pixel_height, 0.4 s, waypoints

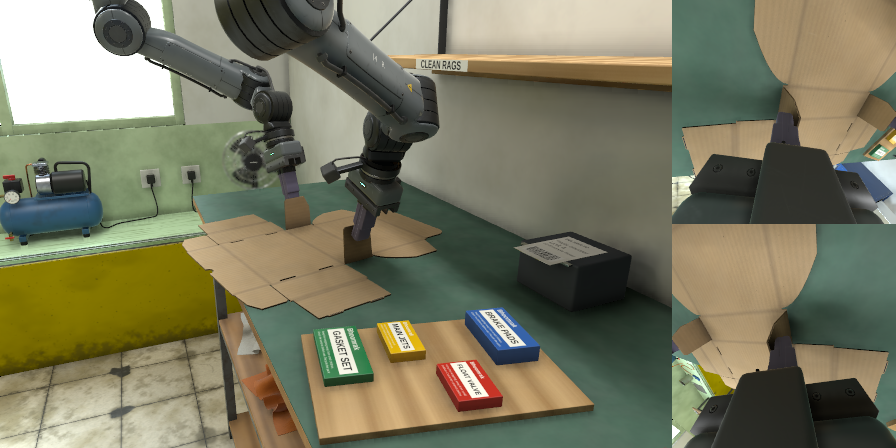R 41 317 876, -20 93 30, 52 36 -78, 0. L -99 317 1085, 20 93 -29, 52 -35 -78, 0. Base. Camera 378, 0 32 95, 100 1 0

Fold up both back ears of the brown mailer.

R349236041514500509500 L301212041485500491500 B500500500
